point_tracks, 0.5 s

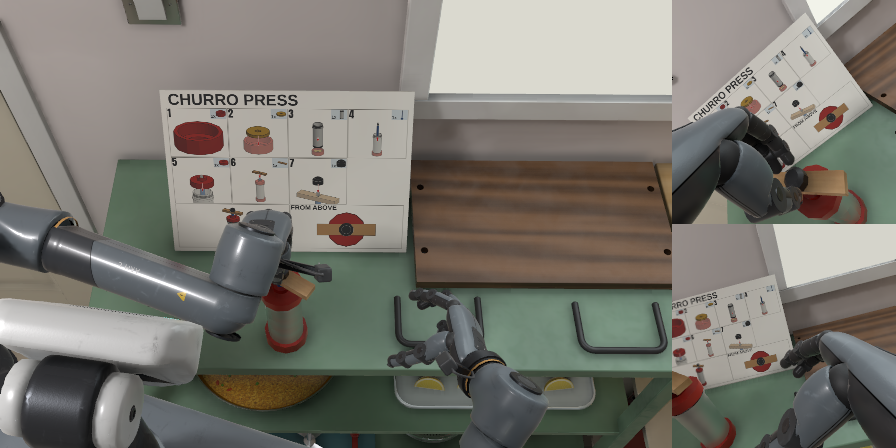R 105 151 1124, -70 11 70, 39 -76 52, 88, tips 17 -5 123, 28 99 125, 6 99 125, -13 40 66. L -83 57 1134, 0 55 84, -3 84 -55, 25, tips 16 -26 124, 25 -67 125, 6 -67 125, -13 -40 67. Base. Camera 1223, 0 -55 -84
0: (478.3, 326.8, 1.040)
1: (395.3, 360.6, 1.097)
2: (421.3, 297.9, 1.152)
3: (0.017, -0.005, 0.123)
4: (0.028, 0.099, 0.125)
5: (0.006, 0.099, 0.125)
6: (-0.013, 0.040, 0.066)
10: (271.8, 216.5, 1.034)
11: (276.2, 276.0, 1.122)
12: (278.4, 249.3, 1.147)
13: (0.016, -0.026, 0.124)
14: (0.025, -0.067, 0.125)
15: (0.006, -0.067, 0.125)
16: (-0.013, -0.040, 0.067)
base: (0.000, 0.000, 0.000)

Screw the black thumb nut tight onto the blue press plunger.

0: (478.4, 326.8, 1.040)
1: (395.4, 360.7, 1.097)
2: (421.4, 297.9, 1.152)
3: (0.016, -0.006, 0.123)
6: (-0.013, 0.041, 0.065)
10: (273.3, 220.3, 1.044)
11: (276.1, 271.6, 1.138)
12: (280.8, 260.3, 1.149)
13: (0.017, -0.032, 0.123)
14: (0.025, -0.062, 0.124)
15: (0.006, -0.063, 0.124)
